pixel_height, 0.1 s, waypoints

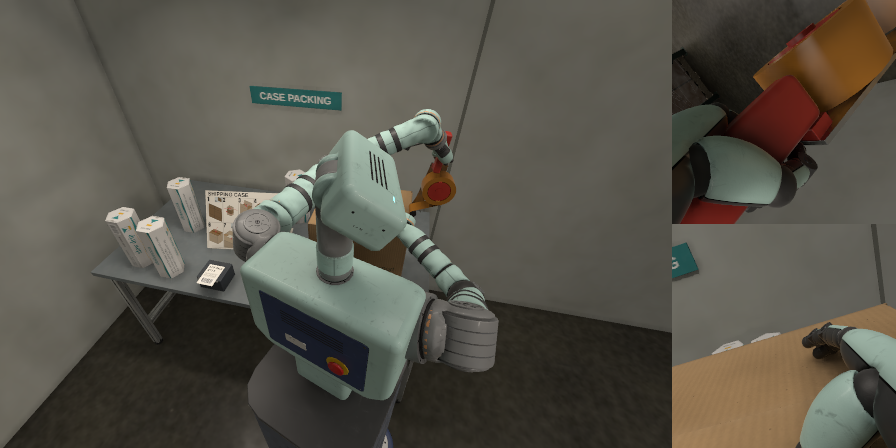R 132 700 937, -71 44 55, 59 -5 80, 81, tips 10 -31 88, 18 110 90, 3 111 90. L 351 494 943, 29 44 85, -65 -57 51, 0, tips 32 -50 88, 16 -30 67, 5 -27 63. Base. Camera 1157, 0 64 77, 100 0 0

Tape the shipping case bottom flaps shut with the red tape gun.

R371206454501500499500t496498498i500500500m493501499 L429151669495500478500t497483486i500493475m500489476 B500499500
